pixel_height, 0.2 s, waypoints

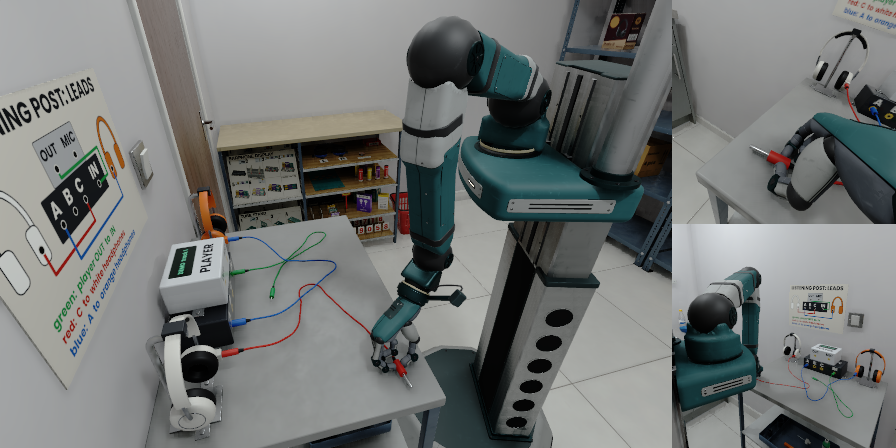R 97 595 432, 12 92 -36, -95 1 -31, 2, tips 18 33 107, 18 57 108, 7 44 67. Base. Camera 594, -2 51 86, 100 4 0

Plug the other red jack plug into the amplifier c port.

R395357031498507495498t501513493i503486492m500500498 B500500500
